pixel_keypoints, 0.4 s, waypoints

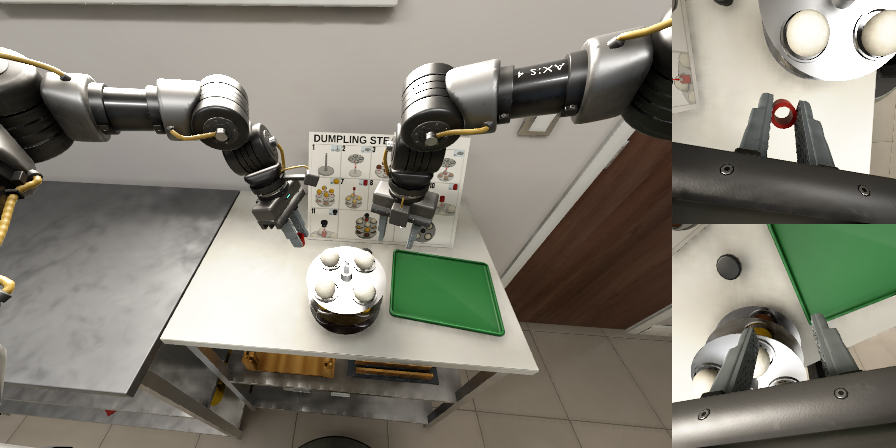R 127 30 559, 0 71 70, 92 27 -28, 50. L -79 28 577, 32 74 59, -33 67 -67, 21. Base. Camera 584, 0 -71 -70

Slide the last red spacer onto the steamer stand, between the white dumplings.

R596470613568528582598531610 L486452312507537346510525326 B500500500
